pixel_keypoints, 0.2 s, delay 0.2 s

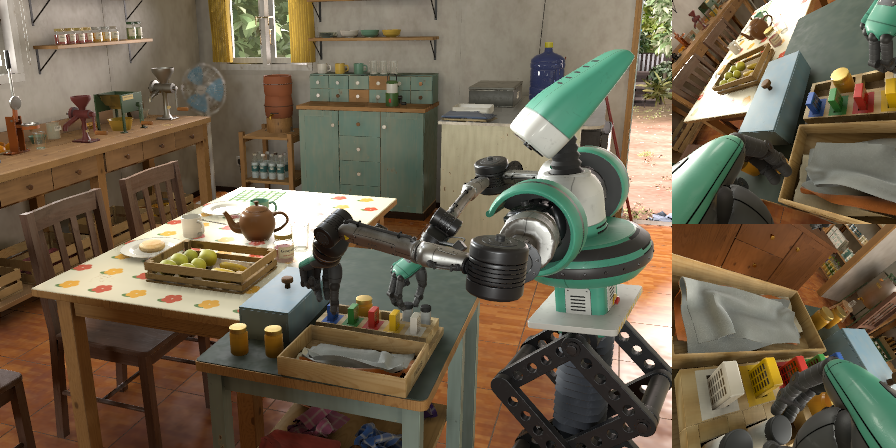R 180 197 1745, 0 95 33, -93 12 -35, 23, tips 16 27 125, 23 64 125, 7 65 126, -10 43 56, -22 42 51. L -16 164 1489, 3 95 30, 32 27 -91, 57, tips 15 -11 124, 24 -83 125, 6 -83 125, -10 -40 66, -22 -39 59. Base. Camera 1594, -2 -96 -29

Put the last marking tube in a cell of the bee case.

R572550500580615501561620499t500495500i500505500m500506500r500498503l500499502 L489534500497624498486602502t500499500i500500500m500500500r500500500l501500499 B500500500
